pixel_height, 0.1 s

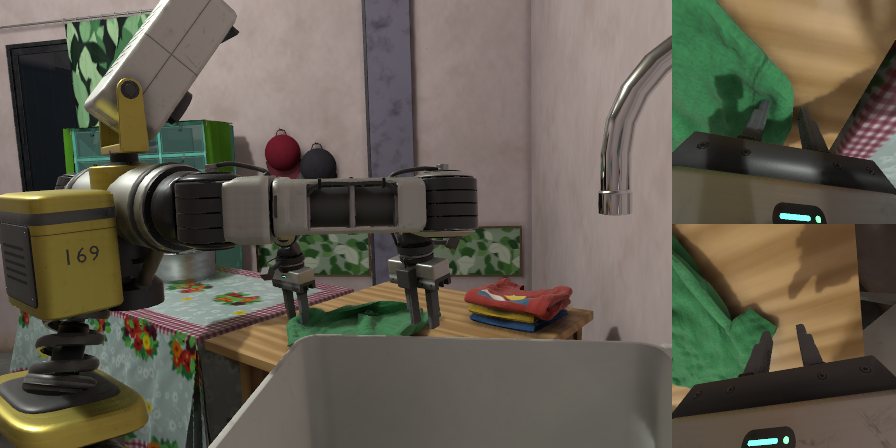R 155 315 1011, 10 99 9, 67 0 -75, 34. L -109 376 1277, 7 100 6, -66 0 75, 40. Base. Camera 400, -1 12 99, 100 5 0

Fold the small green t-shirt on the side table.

R417324073499500501500 L297315025 B500500500
